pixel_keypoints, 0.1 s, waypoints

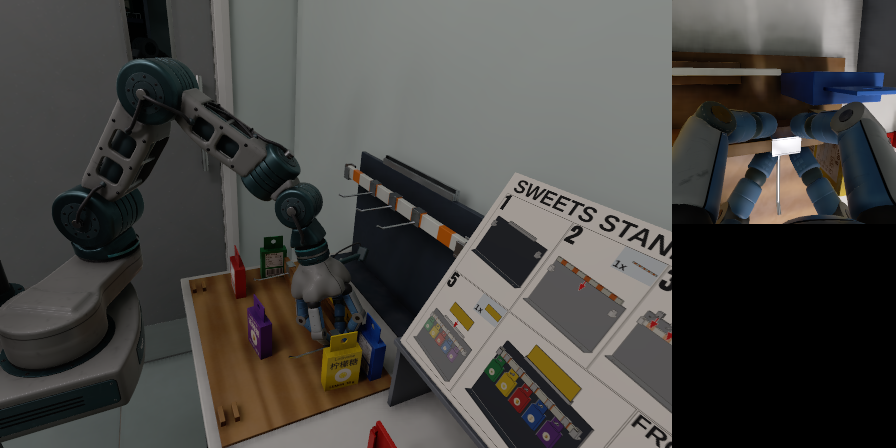R -1 213 715, 24 94 24, -32 31 -90, 24, tips 0 -22 156, 21 0 156, 0 21 156, -21 0 156. Base. Camera 1400, 7 -90 -43

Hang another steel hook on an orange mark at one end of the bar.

R480576509498655501494668520t500513494i482500491m500483491r519500490 B500500500
